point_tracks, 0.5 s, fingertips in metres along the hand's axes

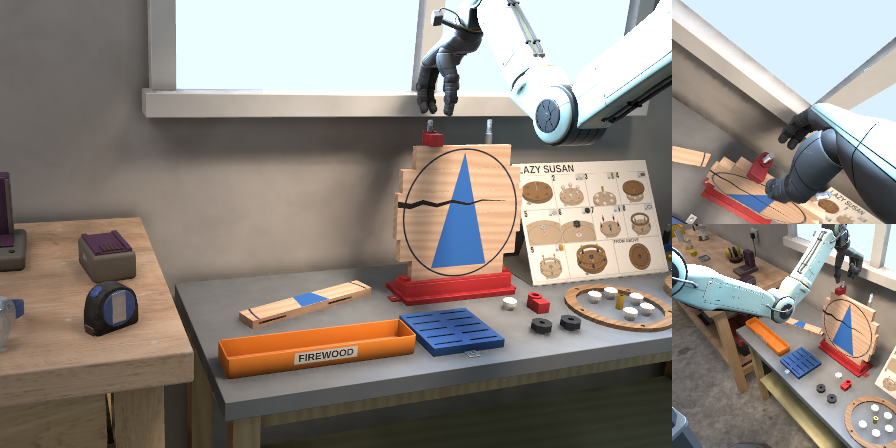R 219 -252 1537, -3 98 21, -36 -21 91, 64, tips 19 15 148, 31 97 150, 8 98 150, -13 48 79. Base. Camera 638, 6 -95 -31
0: (440.6, 47.6, 1.511)
1: (447.3, 106.5, 1.499)
2: (427.9, 104.2, 1.575)
3 thumb: (0.019, 0.015, 0.148)
4 index: (0.031, 0.097, 0.150)
5 middle: (0.008, 0.098, 0.150)
6 ring: (-0.013, 0.048, 0.079)
base: (0.000, 0.000, 0.000)

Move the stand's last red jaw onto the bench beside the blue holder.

0: (434.2, 74.2, 1.518)
1: (440.9, 133.0, 1.506)
2: (422.6, 129.5, 1.582)
3 thumb: (0.019, 0.014, 0.148)
5 middle: (0.008, 0.097, 0.150)
6 ring: (-0.013, 0.049, 0.079)
